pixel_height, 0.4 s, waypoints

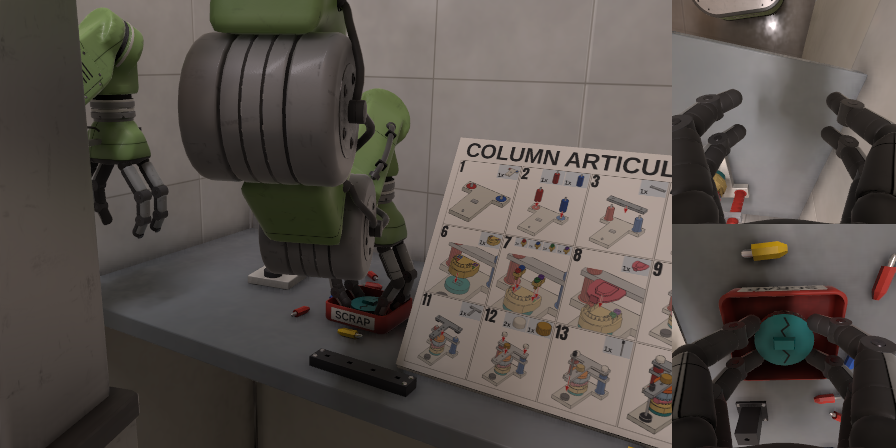R 53 338 855, 0 100 0, -83 0 55, 40, tips 19 -27 146, 18 28 146, -18 29 146, -18 -28 146. L -312 238 904, 0 100 0, -92 0 40, 74, tips 18 45 147, 18 -45 146, -18 -45 147, -18 46 147. Base. Camera 364, 0 25 97, 100 -1 0

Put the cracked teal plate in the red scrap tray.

R369297030500500500506t500497500i500503500m500503500r500497500 L121221126500500500501t500500500i500500500m500500500r500500500 B500500500
